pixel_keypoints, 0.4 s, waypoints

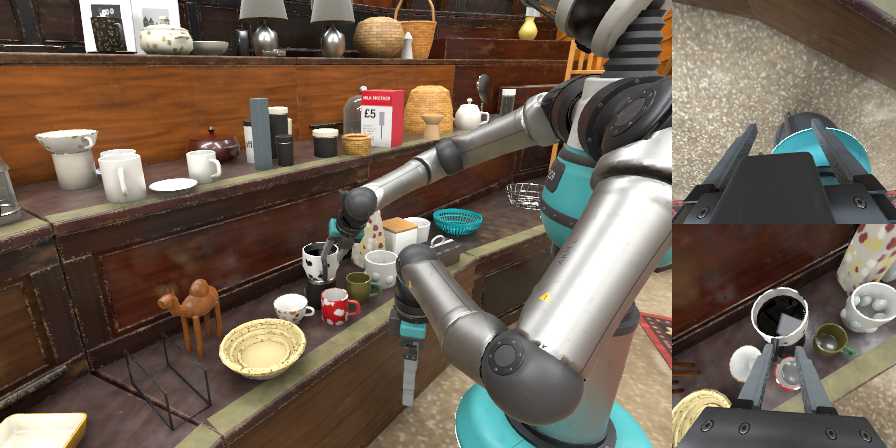R -10 83 1067, -28 56 78, 96 11 27, 32. L 133 279 732, 1 94 35, 25 -34 90, 80. Camera 631, -1 -94 -35

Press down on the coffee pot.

R507505489487541494504543491 L576645501575703501570761501
